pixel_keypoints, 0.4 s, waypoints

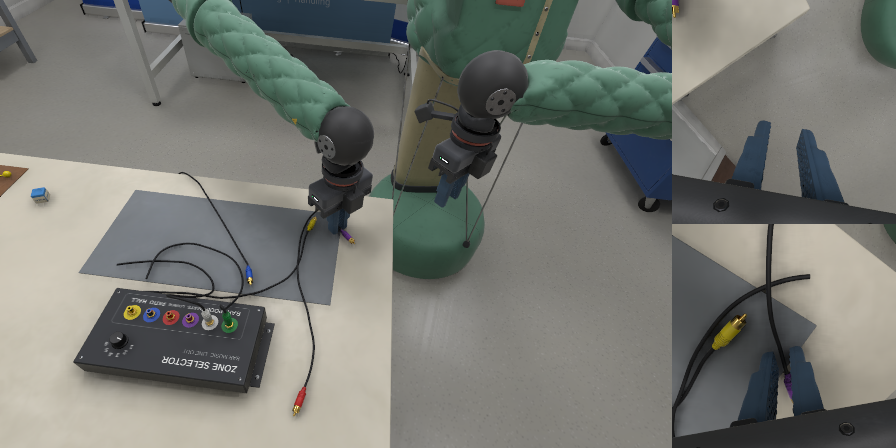R 3 1 720, -5 65 75, 78 -45 44, 13. L 201 -52 655, -5 65 76, 78 -45 44, 26. Camera 556, 5 -65 -75

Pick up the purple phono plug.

R505428493493503492508490496 L632373500
